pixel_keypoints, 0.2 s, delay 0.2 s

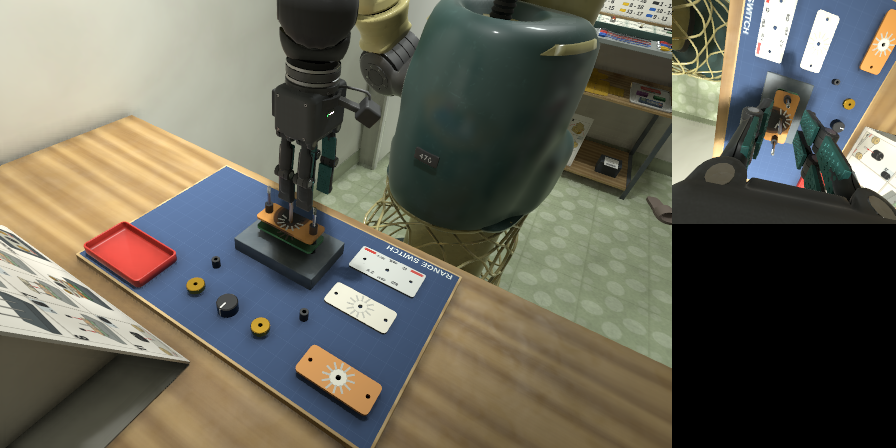R -42 -55 566, -10 75 65, -52 52 -68, 38. Camera 1291, 10 -75 -65

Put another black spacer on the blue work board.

R472349531476451517460472537
